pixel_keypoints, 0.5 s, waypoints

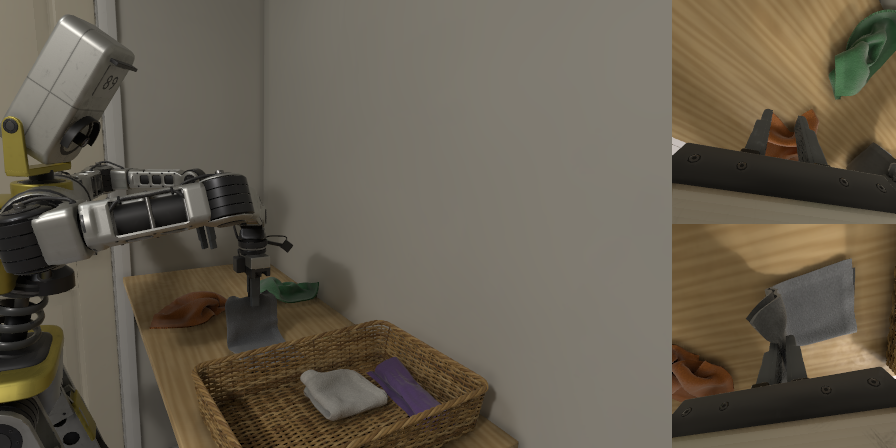R -202 187 1096, -1 99 17, 50 15 -85, 8. L -397 65 1400, 16 97 19, 82 -3 -56, 30. Base. Camera 532, 4 -98 -21

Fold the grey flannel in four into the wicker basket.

R422520449421593451424596456 L365474500 B500500500
